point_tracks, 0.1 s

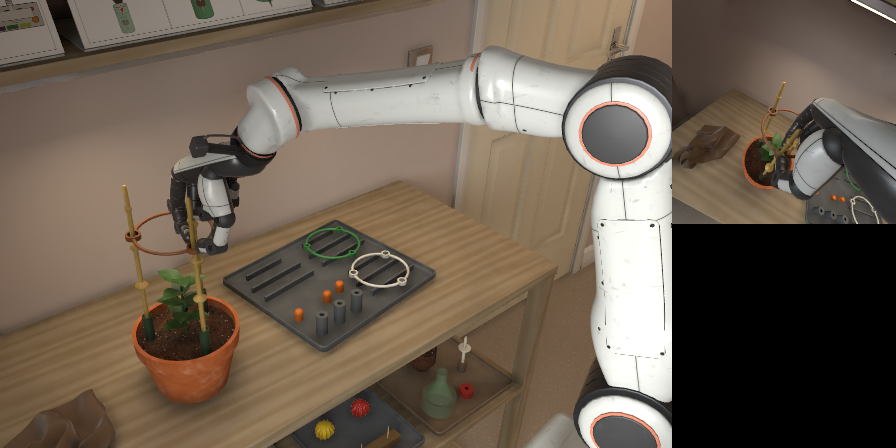R -216 35 1031, -17 92 36, -67 -38 64, 7, tips 23 45 156, 25 82 157, 9 64 90, -14 61 80, -31 59 73. Camera 887, 1 -85 -52
0: (202.4, 172.0, 0.988)
1: (199.2, 249.4, 1.022)
2: (189.8, 242.3, 1.040)
3: (0.023, 0.045, 0.156)
4: (0.025, 0.082, 0.157)
5: (0.009, 0.064, 0.090)
6: (-0.014, 0.061, 0.080)
7: (-0.031, 0.059, 0.073)

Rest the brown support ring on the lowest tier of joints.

0: (204.6, 188.3, 1.002)
1: (199.9, 263.1, 1.038)
2: (193.1, 257.8, 1.051)
3: (0.024, 0.053, 0.153)
4: (0.026, 0.076, 0.154)
5: (0.009, 0.063, 0.089)
7: (-0.030, 0.059, 0.073)
